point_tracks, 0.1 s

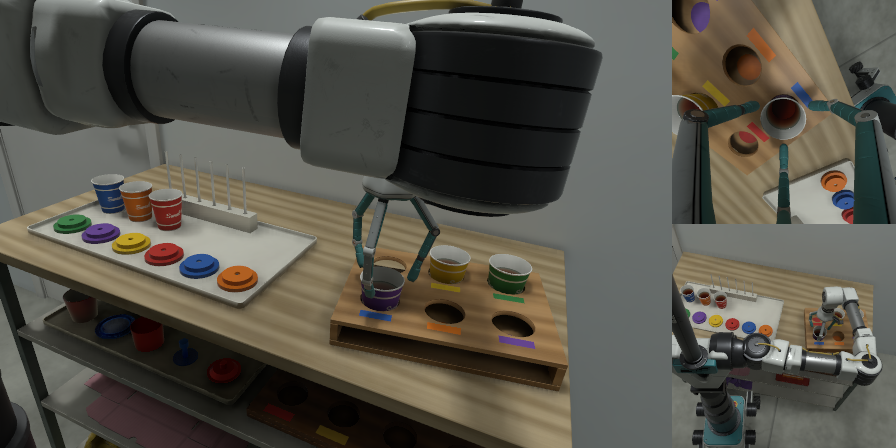R 74 83 713, -5 90 44, -100 -1 -10, 85, tips 0 -49 199, 42 24 199, -43 24 199. Base. Camera 478, 5 -90 -43
0: (388.3, 206.2, 0.661)
1: (412.5, 274.2, 0.718)
2: (348.3, 274.4, 0.708)
3: (0.000, -0.049, 0.199)
4: (0.042, 0.024, 0.199)
5: (-0.043, 0.024, 0.199)
base: (0.000, 0.000, 0.000)

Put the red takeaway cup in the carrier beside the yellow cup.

0: (366.6, 180.4, 0.668)
1: (392.5, 249.8, 0.726)
2: (328.3, 249.7, 0.716)
4: (0.043, 0.025, 0.199)
